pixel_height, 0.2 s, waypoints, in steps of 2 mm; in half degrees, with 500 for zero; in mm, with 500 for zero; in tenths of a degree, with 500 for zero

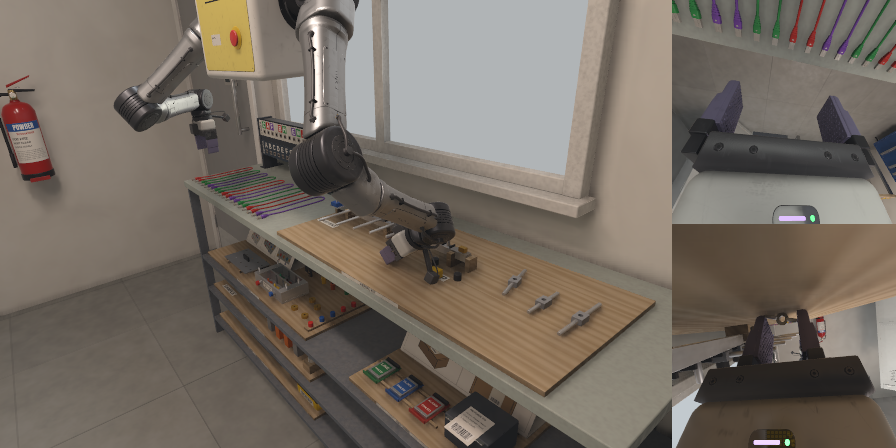R 108 503 1004, -49 67 56, -75 0 -66, 32. L -500 347 1653, 0 100 0, 61 0 -79, 94. Base. Camera 1337, -2 38 92, 100 6 0

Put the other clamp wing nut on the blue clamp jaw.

R391240434500500499468 L206146496500500500500 B500499500
